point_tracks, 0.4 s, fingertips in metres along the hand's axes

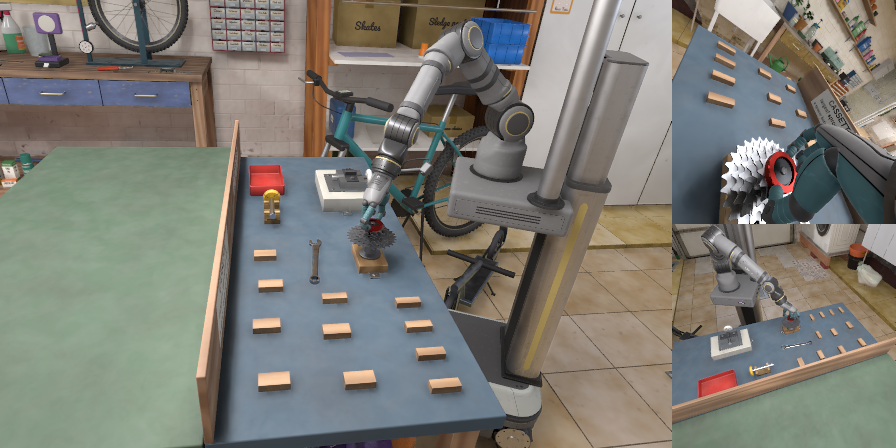R 82 6 999, -5 87 49, -59 37 -72, 22, tips 11 16 91, 14 63 91, 5 38 53. Base. Camera 1377, 6 -87 -48
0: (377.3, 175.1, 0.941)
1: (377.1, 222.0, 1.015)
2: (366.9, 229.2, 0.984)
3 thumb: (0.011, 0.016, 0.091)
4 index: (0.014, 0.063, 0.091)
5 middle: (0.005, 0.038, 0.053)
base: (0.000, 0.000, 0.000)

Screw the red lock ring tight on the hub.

0: (377.8, 174.7, 0.942)
1: (377.2, 223.9, 1.007)
2: (367.1, 226.5, 0.994)
3 thumb: (0.018, 0.042, 0.079)
4 index: (0.018, 0.040, 0.080)
